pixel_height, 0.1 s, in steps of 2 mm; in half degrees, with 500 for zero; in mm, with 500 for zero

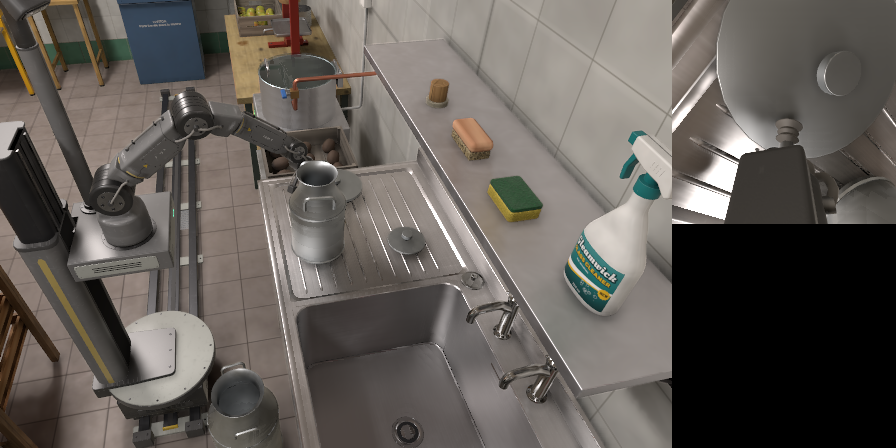R -40 1065 1325, 41 90 16, 87 -34 -35, 40. Camera 1992, 1 68 73, 100 -2 0

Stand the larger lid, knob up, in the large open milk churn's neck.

R312187464499499502500
